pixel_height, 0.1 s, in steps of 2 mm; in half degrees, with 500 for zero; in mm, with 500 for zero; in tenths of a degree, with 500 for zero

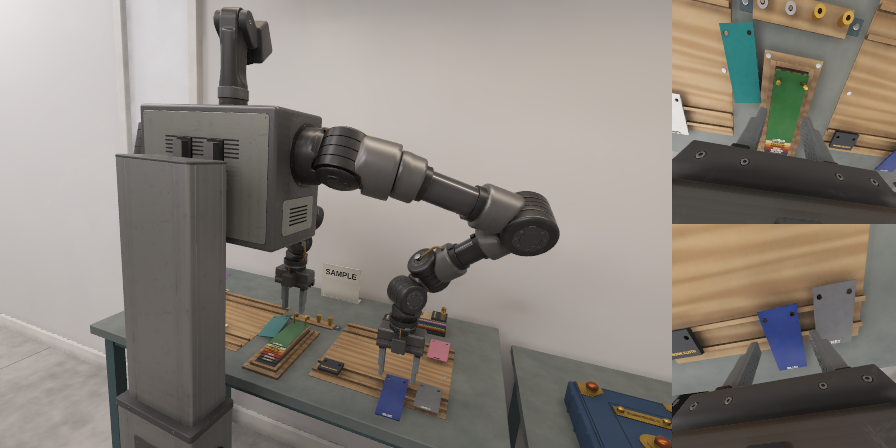R 188 527 777, 0 100 0, 94 0 -33, 68. L -96 472 995, 0 100 0, 91 0 -42, 47. Base. Camera 1437, 1 21 98, 100 -7 0

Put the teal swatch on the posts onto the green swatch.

R396372455 L292305482500499500500 B500500500
